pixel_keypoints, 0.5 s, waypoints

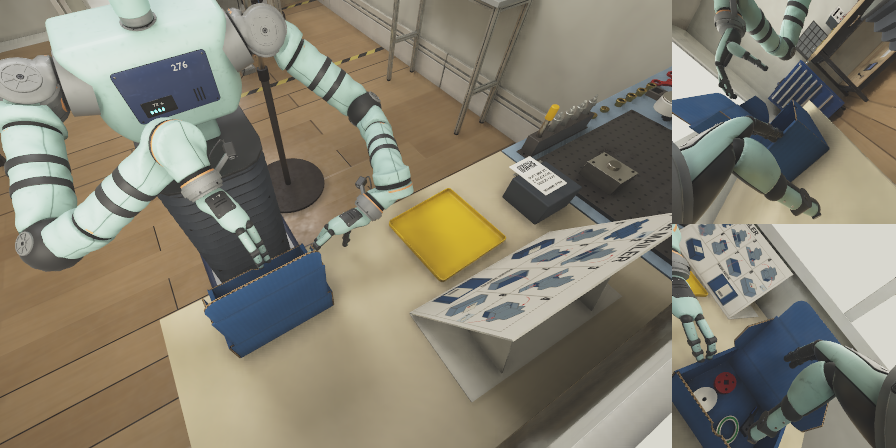R -155 37 580, 13 67 73, 65 50 -57, 81, tips 12 -11 103, 18 89 104, 3 89 105. L -15 55 728, -32 75 59, 74 -19 64, 81, tips 13 11 103, 17 -90 104, 3 -94 103. Base. Camera 1463, -4 -58 -81

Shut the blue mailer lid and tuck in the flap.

R385431323409511345436556295t500501500i501500500m500500500 L509478507507531505476547513t500500501i501502501m500508503 B500500500
